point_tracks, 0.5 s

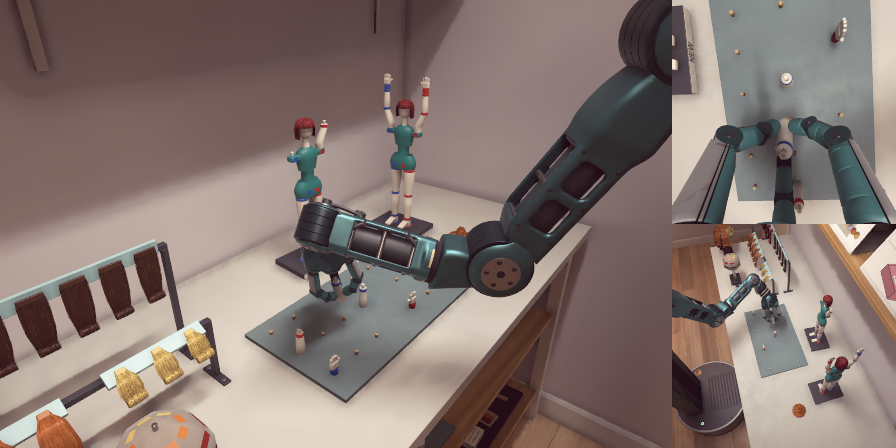R 5 127 910, 21 72 67, 24 62 -74, 12, tips 0 -13 152, 13 7 152, -13 8 152. Base. Camera 596, -2 -90 -44
0: (324.0, 245.8, 0.830)
1: (335.6, 281.7, 0.922)
2: (339.6, 293.7, 0.898)
3: (0.000, -0.013, 0.152)
4: (0.013, 0.007, 0.152)
5: (-0.013, 0.008, 0.152)
base: (0.000, 0.000, 0.000)

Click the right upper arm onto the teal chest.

0: (289.5, 176.7, 0.849)
1: (309.0, 220.8, 0.933)
2: (310.4, 227.0, 0.918)
3: (0.000, 0.003, 0.143)
4: (-0.007, -0.005, 0.138)
5: (0.007, -0.004, 0.139)
